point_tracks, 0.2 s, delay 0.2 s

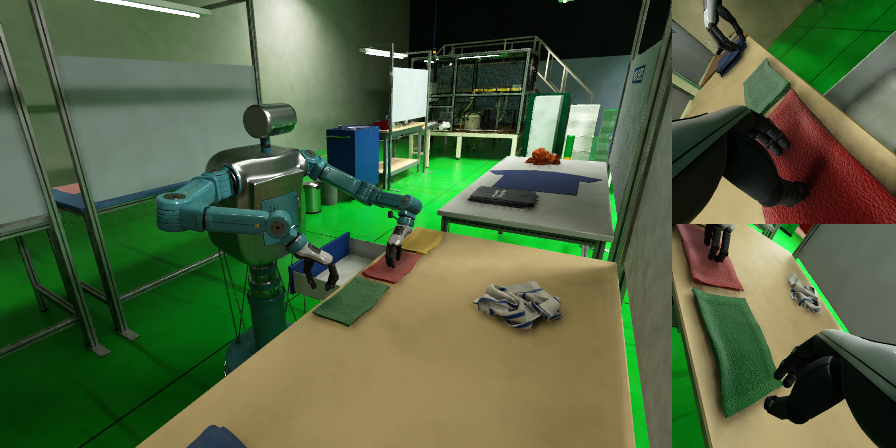R -44 176 1053, 3 94 34, 100 -2 -3, 23, tips 15 27 124, 21 66 125, 4 66 125. L 224 140 1383, 3 94 34, 54 -31 78, 49, tips 15 -15 124, 21 -79 125, 4 -79 126. Base. Camera 1435, -3 -94 -34
0: (317.9, 245.7, 1.012)
1: (312.4, 283.7, 1.054)
2: (327.2, 283.4, 1.053)
3: (0.015, 0.027, 0.124)
4: (0.021, 0.066, 0.125)
5: (0.004, 0.066, 0.125)
10: (394.2, 230.3, 1.341)
11: (397.2, 256.1, 1.410)
12: (389.7, 263.1, 1.355)
13: (0.015, -0.015, 0.124)
14: (0.021, -0.079, 0.125)
15: (0.004, -0.079, 0.126)
base: (0.000, 0.000, 0.000)

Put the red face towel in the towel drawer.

0: (318.0, 245.7, 1.012)
1: (312.4, 283.7, 1.054)
2: (327.2, 283.4, 1.053)
10: (394.4, 231.4, 1.343)
11: (397.4, 257.1, 1.412)
12: (389.9, 264.2, 1.357)
13: (0.015, -0.014, 0.124)
